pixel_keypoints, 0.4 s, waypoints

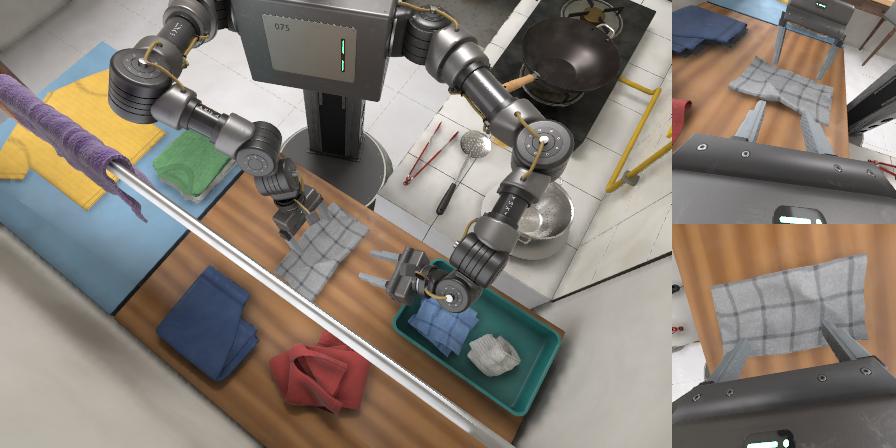R -58 21 988, 31 57 76, -58 75 -32, 100. L 79 94 912, -78 -16 61, 45 -82 35, 50. Base. Camera 1751, -1 -38 -93

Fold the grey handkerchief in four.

R462486527494501522464553528 L581578512539539507527578508 B500500500
